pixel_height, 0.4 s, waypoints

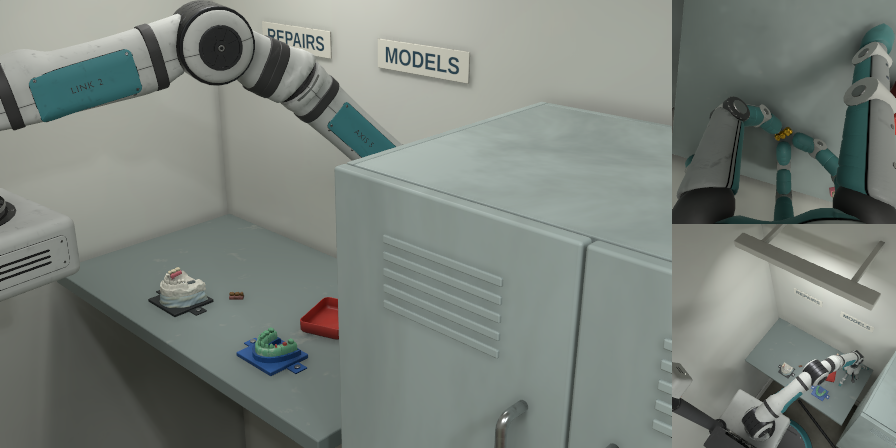R 114 695 1250, 0 100 0, -30 0 95, 20, tips 0 -18 133, 109 -35 133, 11 14 133, -11 15 132, -112 -36 130. Base. Camera 695, -1 37 93, 100 2 0

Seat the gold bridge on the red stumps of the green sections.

R413327000500500500487t500508500i504499496m495494500r504495501l499499499 B500500500
